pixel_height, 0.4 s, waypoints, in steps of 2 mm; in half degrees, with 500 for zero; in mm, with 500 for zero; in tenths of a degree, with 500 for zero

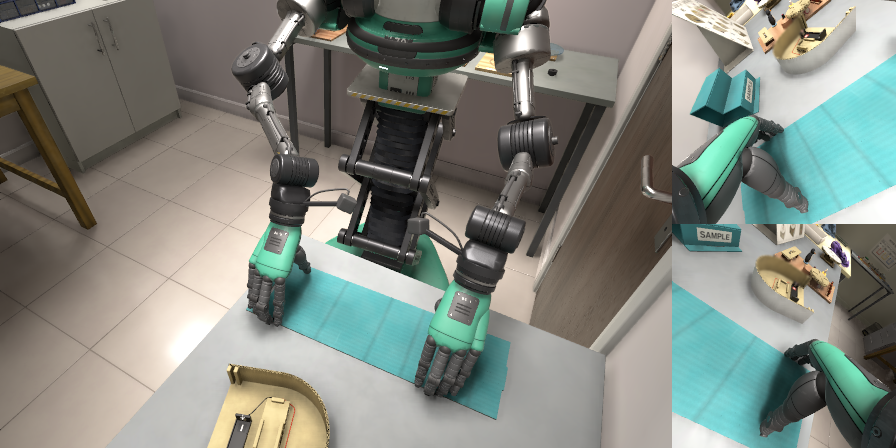R -74 585 460, 11 99 4, -43 9 -90, 96, tips 15 -12 123, 21 106 124, 4 109 125, -13 107 122, -28 104 102. L 164 584 347, -1 99 11, 44 -9 90, 96, tips 15 12 123, 21 -106 124, 4 -111 125, -12 -107 122, -28 -104 102. Base. Camera 1405, 1 67 74, 100 -1 0

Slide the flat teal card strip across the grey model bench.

R304260409501504499500t500500500i500500500m500496501r500500500l500500500 L436312409502504500500m500508501 B500500500
